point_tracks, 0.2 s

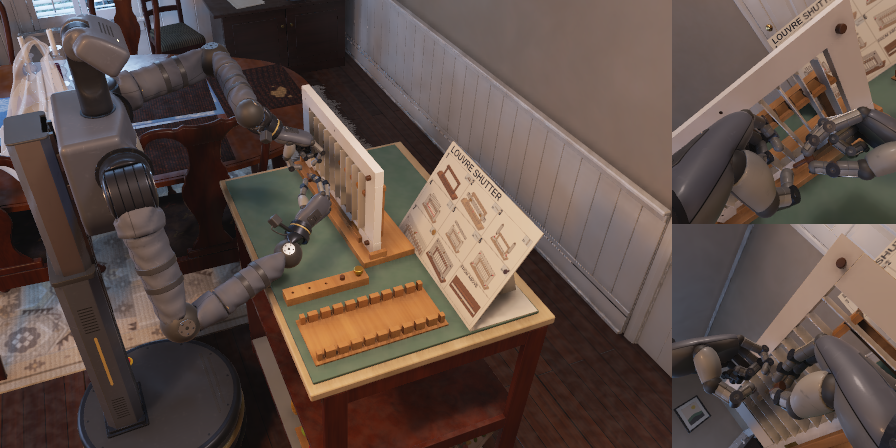R -71 -115 1724, -20 -72 67, 90 -40 -17, 6, tips 16 37 124, 23 57 125, 6 59 125, -10 43 56, -22 41 51. L -77 -150 1740, 20 79 58, -95 31 -9, 13, tips 17 -27 106, 17 -67 107, 7 -44 74, -10 -40 66, -21 -39 60. Base. Camera 1191, -1 -78 -63
0: (316.5, 212.0, 1.644)
1: (304.4, 182.2, 1.726)
2: (312.9, 178.3, 1.722)
3: (0.016, 0.037, 0.124)
4: (0.023, 0.057, 0.125)
5: (0.006, 0.059, 0.125)
6: (-0.010, 0.043, 0.056)
7: (-0.022, 0.041, 0.051)
10: (296.1, 128.7, 1.671)
11: (300.8, 169.3, 1.739)
12: (312.4, 165.7, 1.742)
13: (0.017, -0.027, 0.106)
14: (0.017, -0.067, 0.107)
15: (0.007, -0.044, 0.074)
16: (-0.010, -0.040, 0.066)
17: (-0.021, -0.039, 0.060)
base: (0.000, 0.000, 0.000)

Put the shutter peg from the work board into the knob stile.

0: (316.5, 211.9, 1.644)
1: (305.3, 181.7, 1.726)
2: (311.9, 178.7, 1.722)
3: (0.015, 0.045, 0.122)
4: (0.023, 0.055, 0.124)
5: (0.006, 0.053, 0.123)
10: (294.8, 124.1, 1.668)
11: (299.5, 165.0, 1.736)
12: (311.1, 161.3, 1.739)
13: (0.018, -0.027, 0.106)
16: (-0.010, -0.040, 0.065)
17: (-0.021, -0.039, 0.059)
